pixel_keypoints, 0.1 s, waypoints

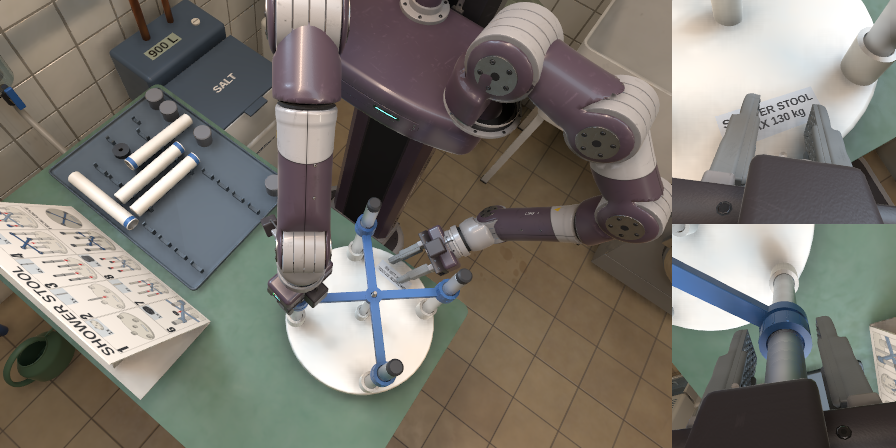R -65 124 780, -10 42 90, -71 61 -36, 48. L 139 100 991, -85 44 29, -33 -87 36, 36. Base. Camera 968, 10 -42 -90

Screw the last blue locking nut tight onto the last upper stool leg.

R464572500460576502464633498 L611532502556548505567586503 B500499500
